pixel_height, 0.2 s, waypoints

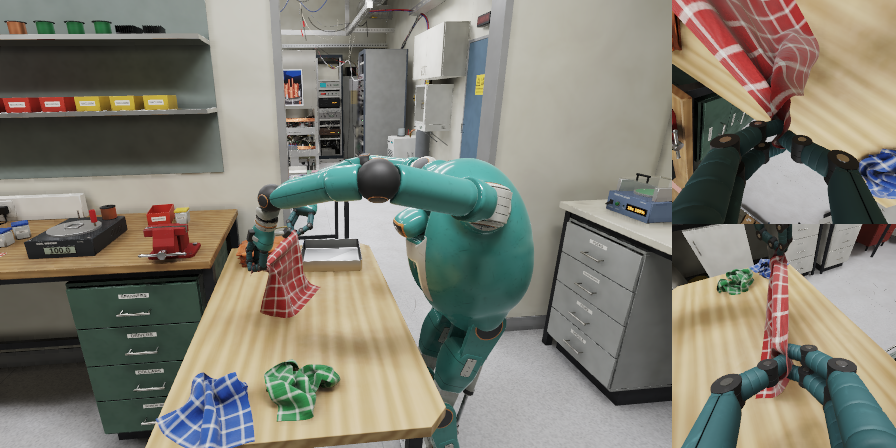R -147 462 1264, -25 64 -72, -95 0 33, 0, tips 0 -1 141, 12 6 145, -12 3 143. L -239 462 993, -31 93 22, 46 34 -82, 0, tips 0 3 141, 12 -7 145, -12 -4 144. Base. Camera 668, -1 32 95, 100 2 0

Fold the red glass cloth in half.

R302234211500500500500t500519488i500480489m500483491 L261269211500500500500t500480487i500521489m500518490 B500500500
